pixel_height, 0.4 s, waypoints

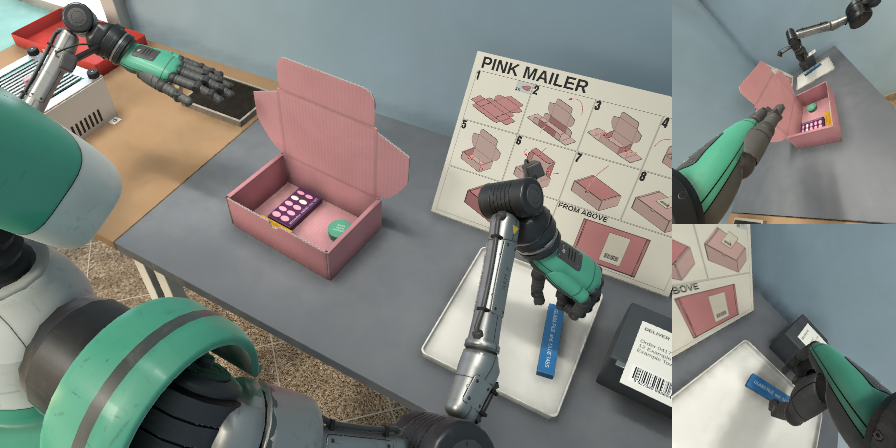R 301 714 506, 0 100 -1, 93 0 -37, 26, tips 15 18 124, 15 76 126, 6 43 75, -10 40 66, -21 39 59. L -314 603 876, 24 97 -6, -95 24 21, 29, tips 56 -104 74, 27 -143 97, 4 -154 102, -18 -145 97, -40 -124 85. Base. Camera 783, -4 72 69, 100 5 0

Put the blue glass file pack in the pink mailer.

R554324018500500500499t500501501i500500500m500500499r500500500l500500501 L181112181500500500499t500500500i500500500m500501501r500500500l500499499
